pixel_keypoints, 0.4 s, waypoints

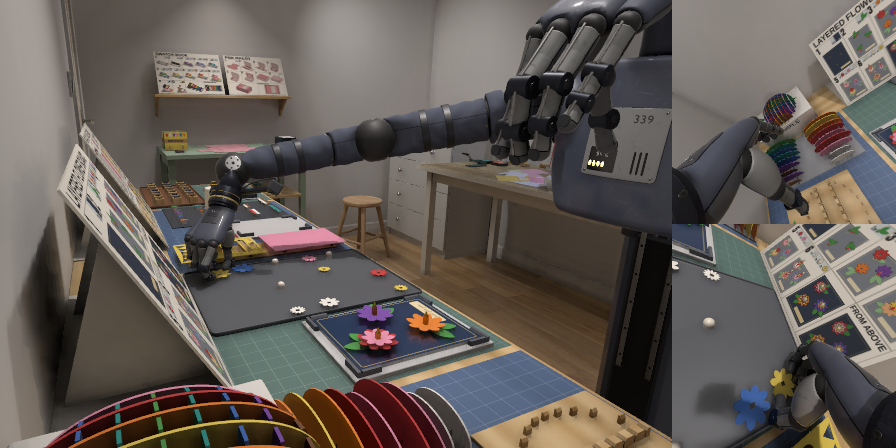R -230 104 902, -2 96 26, -28 25 -93, 20, tips 17 21 107, 17 70 108, 7 43 74, -9 40 66, -21 39 59. L 178 -65 365, -2 96 26, 88 -11 46, 96, tips 15 12 123, 21 -106 124, 4 -106 125, -13 -107 122, -28 -104 102. Base. Camera 345, 2 -96 -26

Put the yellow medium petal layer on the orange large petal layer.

R379485498386569495378579501t500503499i500496499m500500495r500500496l500500497 L747133500 B500500500
